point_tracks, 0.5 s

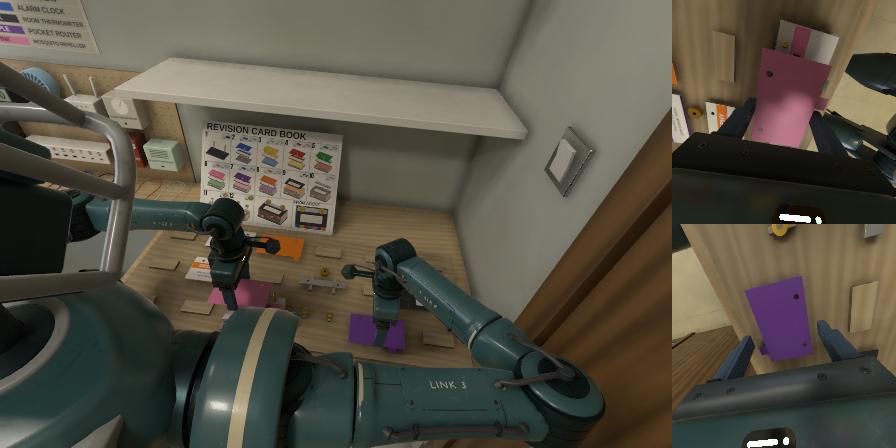R 97 220 746, -6 76 65, 12 -64 76, 88. L -218 147 744, -6 75 65, -11 65 -75, 75. Base. Camera 700, 6 -76 -65
0: (386.8, 287.2, 0.668)
1: (377.6, 343.0, 0.705)
2: (378.5, 301.2, 0.787)
10: (230.0, 251.4, 0.666)
11: (230.5, 306.6, 0.708)
12: (244.6, 272.7, 0.780)
base: (0.000, 0.000, 0.000)

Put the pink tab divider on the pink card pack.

0: (386.7, 287.1, 0.669)
1: (377.6, 342.8, 0.706)
2: (378.6, 301.1, 0.788)
10: (239.0, 255.4, 0.661)
11: (239.4, 309.5, 0.705)
12: (252.0, 277.1, 0.773)
